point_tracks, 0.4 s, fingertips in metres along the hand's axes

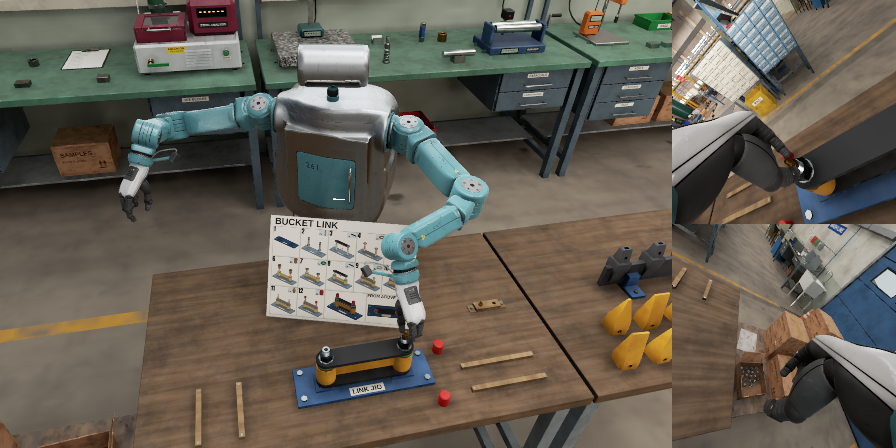R -555 -33 1393, -2 78 62, -44 55 -71, 26, tips 15 19 124, 15 75 125, 6 44 74. L 172 270 1208, -3 79 62, -39 -58 72, 8, tips 16 -30 124, 15 -64 125, 6 -42 72. Base. Camera 1118, 2 -79 -62
0: (129.1, 175.7, 1.318)
1: (145.1, 207.1, 1.409)
2: (133.5, 215.8, 1.376)
3 thumb: (0.015, 0.019, 0.124)
4 index: (0.015, 0.075, 0.125)
5 middle: (0.006, 0.044, 0.074)
10: (411.2, 299.1, 1.134)
11: (402.3, 328.6, 1.218)
12: (407.9, 337.0, 1.198)
13 thumb: (0.016, -0.030, 0.124)
14 index: (0.015, -0.064, 0.125)
15 middle: (0.006, -0.042, 0.072)
base: (0.000, 0.000, 0.000)

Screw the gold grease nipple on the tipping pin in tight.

0: (129.0, 175.7, 1.318)
1: (145.2, 207.1, 1.409)
2: (133.4, 215.8, 1.376)
10: (411.0, 299.1, 1.135)
11: (400.4, 331.2, 1.212)
12: (410.0, 334.3, 1.206)
13 thumb: (0.015, -0.034, 0.124)
14 index: (0.015, -0.059, 0.125)
15 middle: (0.006, -0.043, 0.074)
